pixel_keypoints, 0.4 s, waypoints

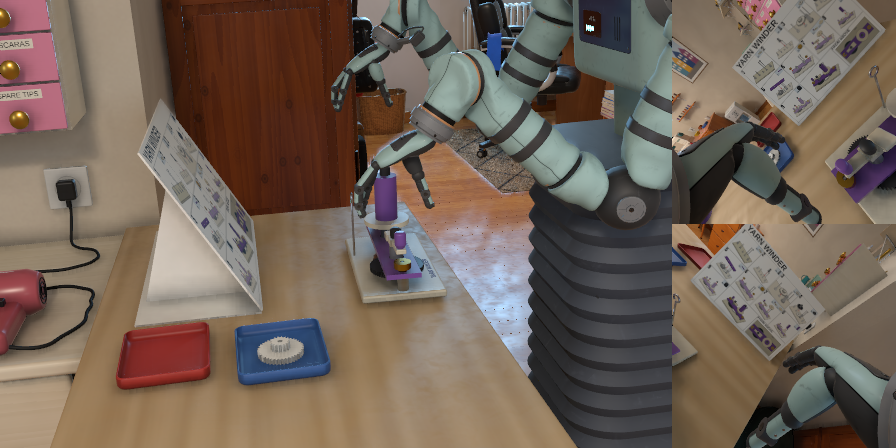R 53 -231 1536, 6 94 33, -99 10 -9, 81, tips 13 -10 103, 20 89 104, 5 90 105. L 86 -27 1156, 6 94 33, 99 -10 9, 81, tips 13 10 103, 20 -89 104, 5 -89 105. Base. Camera 529, -6 -94 -34

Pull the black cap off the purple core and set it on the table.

R527223497555314498504320498i500500500m500500500 L560348498596465498528474498 B498500500
